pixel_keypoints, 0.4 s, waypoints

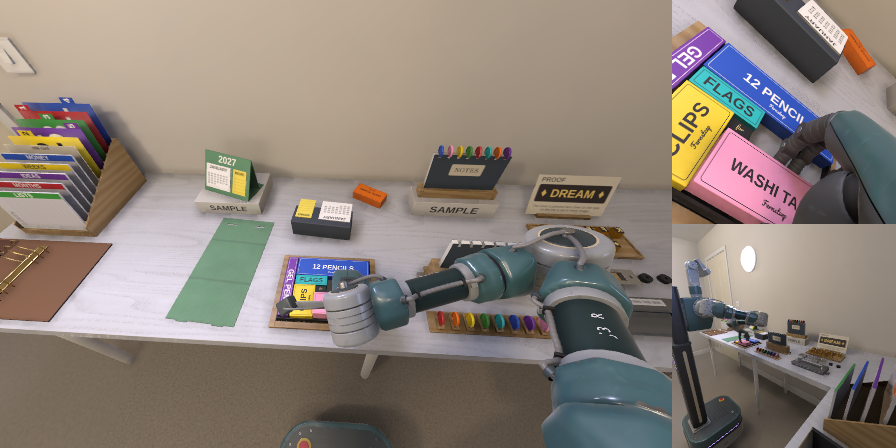R 14 182 574, 1 67 74, 5 -74 67, 47, tips 14 15 125, 23 77 125, 6 77 126, -10 43 56, -22 42 51. Base. Camera 594, 0 -67 -74

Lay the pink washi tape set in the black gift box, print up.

R505581510505636517506604499t501517498i499492499m499492497r500500500l501499501 B500500500
